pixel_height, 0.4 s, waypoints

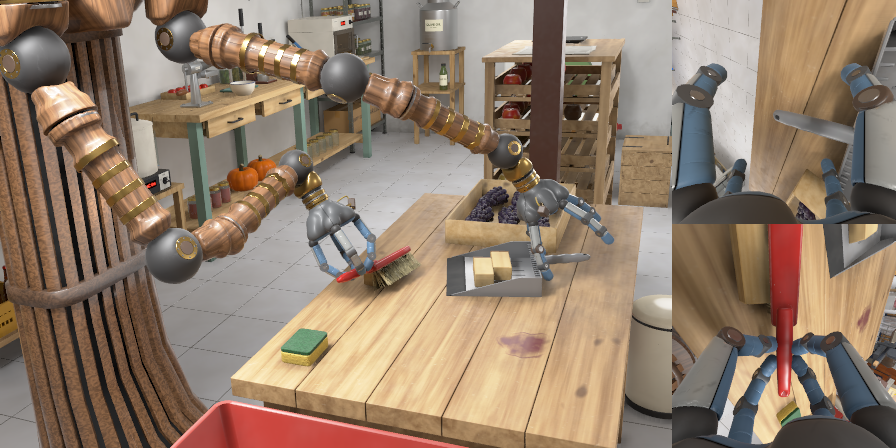R 18 651 1605, 47 83 -28, 8 -36 -93, 25, tips 0 -23 175, 20 5 174, 4 21 174, -21 -3 174. L 533 638 1669, 56 82 -9, -68 40 -61, 195, tips 0 110 179, 110 0 179, 0 -110 179, -109 0 179. Camera 721, -2 32 95, 100 5 0

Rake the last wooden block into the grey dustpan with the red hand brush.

R360252114496489493484t503524484i475476482m477476483r527522481 L571244083500500501500t500500500r499500500
